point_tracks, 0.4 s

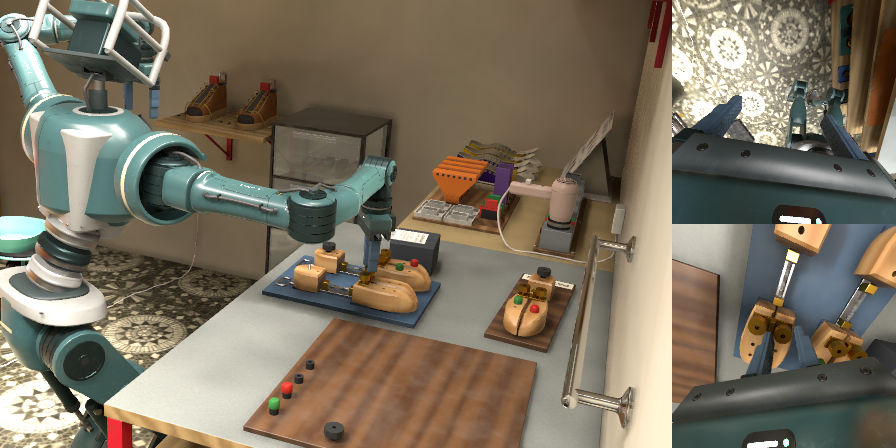R 75 85 1721, -7 94 32, -21 -33 92, 30. L -502 -295 2020, -7 94 32, 69 28 -66, 110. Base. Camera 728, 7 -94 -32
0: (374.2, 209.9, 1.682)
1: (372.2, 266.2, 1.698)
2: (366.7, 257.6, 1.743)
10: (139.6, 61.2, 1.981)
11: (153.7, 113.1, 1.977)
12: (126.9, 103.7, 2.063)
base: (0.000, 0.000, 0.000)

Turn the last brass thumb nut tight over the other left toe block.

0: (373.7, 211.3, 1.683)
1: (378.1, 266.5, 1.707)
2: (360.2, 260.0, 1.736)
10: (139.6, 61.2, 1.981)
11: (153.7, 113.0, 1.977)
12: (126.9, 103.7, 2.063)
